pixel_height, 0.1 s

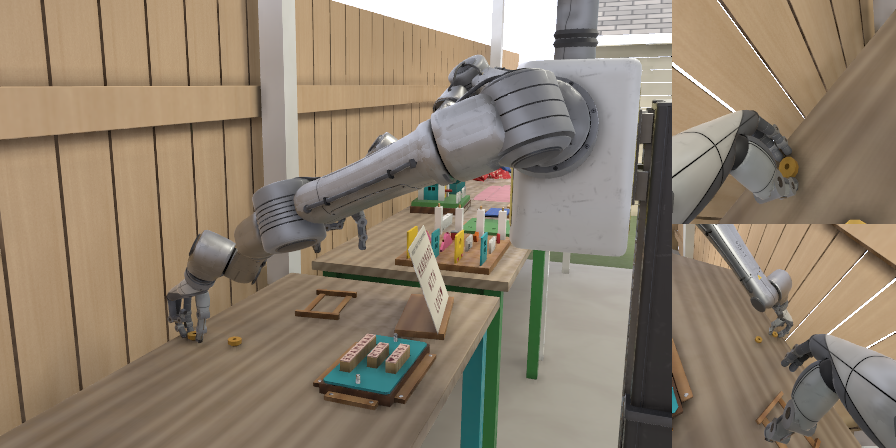R 6 349 1410, -1 100 0, -100 -1 -8, 86, tips 10 1 134, 25 103 136, 7 104 135, -11 44 72. L -321 527 1338, 0 100 0, 72 0 -69, 33, tips 14 -26 134, 26 -75 135, 7 -75 135, -11 -43 71. Base. Camera 543, 0 21 98, 100 1 0

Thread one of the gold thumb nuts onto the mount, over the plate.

R339244193500500500482t502510500i500490500m500489500r500500500 L192332015500500500491t501495500i500505500m500505500r500500501 B500500500
